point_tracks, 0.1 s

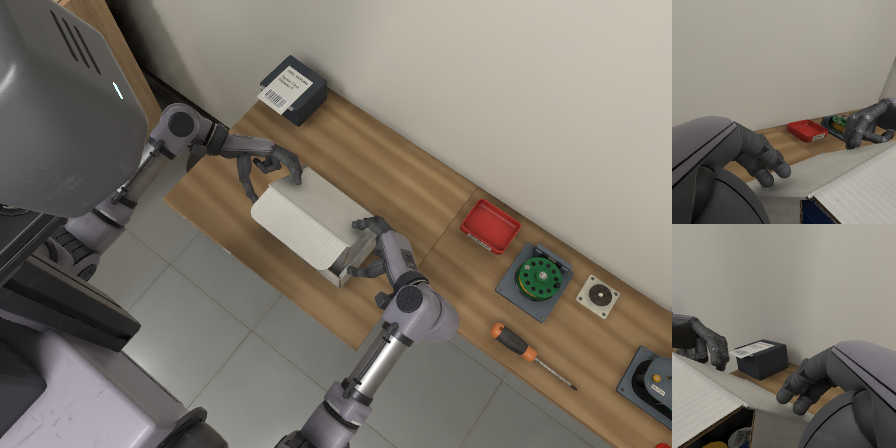R 41 47 1049, -68 -3 73, 18 -97 14, 73, tips 15 3 124, 25 91 125, 5 92 125, -11 40 66, -27 37 59. L -123 -73 1087, 40 83 38, -89 46 -8, 79, tips 15 -1 124, 25 -93 125, 5 -96 125, -11 -40 66, -27 -38 59. Base. Camera 1132, 1 -36 -93
0: (402.9, 251.0, 0.961)
1: (351.5, 270.4, 1.043)
2: (360.0, 223.9, 1.056)
3: (0.015, 0.003, 0.124)
4: (0.025, 0.091, 0.125)
5: (0.005, 0.092, 0.125)
6: (-0.011, 0.040, 0.066)
7: (-0.027, 0.037, 0.059)
10: (247.4, 134.3, 1.041)
11: (252.8, 198.3, 1.083)
12: (296.3, 176.3, 1.090)
13: (0.015, -0.001, 0.124)
14: (0.025, -0.093, 0.125)
15: (0.005, -0.096, 0.125)
16: (-0.011, -0.040, 0.066)
17: (-0.027, -0.038, 0.059)
base: (0.000, 0.000, 0.000)

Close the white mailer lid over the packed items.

0: (405.6, 248.4, 0.961)
1: (348.7, 270.8, 1.029)
2: (360.5, 223.3, 1.056)
3: (0.015, -0.001, 0.124)
4: (0.025, 0.094, 0.125)
5: (0.005, 0.096, 0.125)
6: (-0.012, 0.040, 0.065)
10: (249.4, 131.4, 1.042)
11: (251.0, 197.7, 1.067)
12: (296.5, 176.0, 1.091)
13: (0.015, 0.002, 0.124)
14: (0.025, -0.096, 0.125)
15: (0.005, -0.098, 0.125)
17: (-0.027, -0.038, 0.060)
